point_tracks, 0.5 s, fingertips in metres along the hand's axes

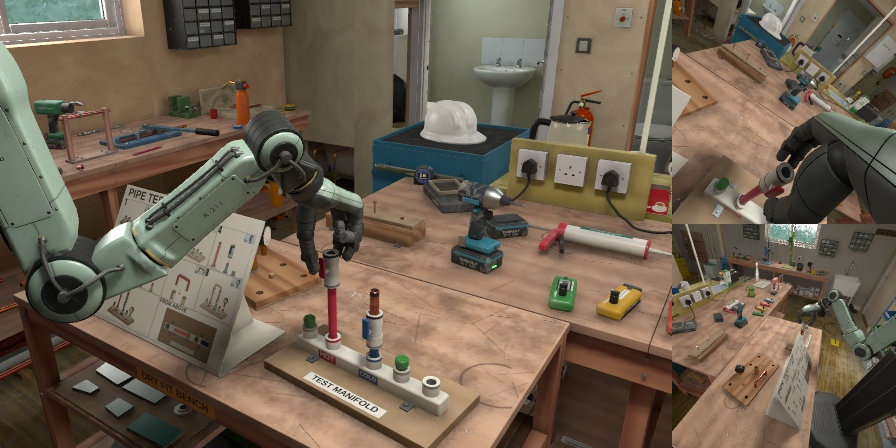R -13 56 1008, 3 92 38, 66 -30 69, 52, tips 19 21 149, 31 92 150, 8 92 150, -14 51 73. Base. Camera 1516, -2 -93 -37
0: (324.7, 189.2, 0.962)
1: (312.7, 263.1, 0.983)
2: (341.0, 248.6, 1.033)
3 thumb: (0.019, 0.021, 0.149)
4 index: (0.031, 0.092, 0.150)
5 middle: (0.008, 0.092, 0.150)
6 ring: (-0.014, 0.051, 0.073)
base: (0.000, 0.000, 0.000)

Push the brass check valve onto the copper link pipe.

0: (323.6, 174.8, 0.961)
1: (312.3, 248.5, 0.983)
2: (338.9, 236.2, 1.028)
3 thumb: (0.019, 0.025, 0.148)
4 index: (0.031, 0.089, 0.150)
5 middle: (0.008, 0.089, 0.150)
6 ring: (-0.013, 0.049, 0.080)
